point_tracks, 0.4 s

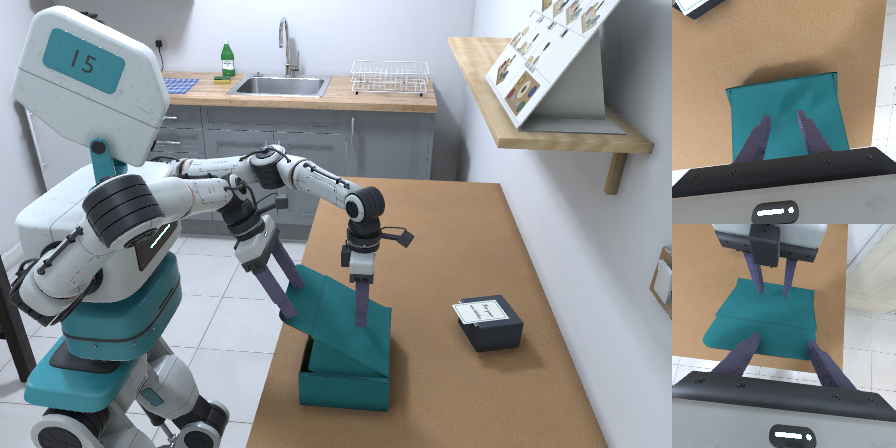R -87 149 1119, 46 80 37, -10 47 -88, 90. L 56 191 1171, 0 88 47, -10 47 -88, 50. Base. Camera 1673, 0 -88 -47
0: (262.8, 249.7, 1.075)
1: (297.0, 280.6, 1.167)
2: (287.8, 311.8, 1.071)
10: (362.3, 264.3, 1.115)
11: (359.9, 321.6, 1.140)
12: (361.9, 301.8, 1.202)
base: (0.000, 0.000, 0.000)

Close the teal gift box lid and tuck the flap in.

0: (263.2, 251.8, 1.077)
1: (297.2, 282.6, 1.170)
2: (288.1, 313.8, 1.073)
10: (362.4, 264.4, 1.115)
11: (360.0, 321.7, 1.140)
12: (362.0, 301.9, 1.202)
